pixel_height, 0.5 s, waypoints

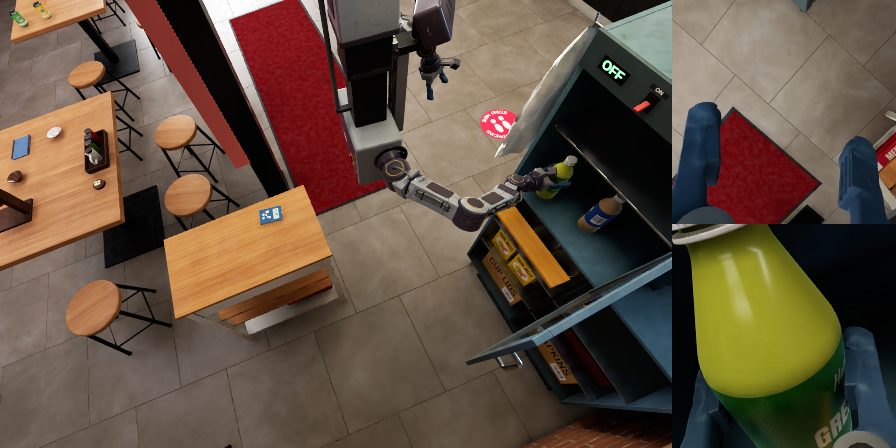R 654 1055 668, 96 15 25, 26 0 -97, 66. L 258 902 978, 33 94 -11, -66 15 -74, 72. Base. Camera 1311, -11 89 44, 99 12 0

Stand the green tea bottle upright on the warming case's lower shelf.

R565174235500499500506 L437087409500500500500 B500500500
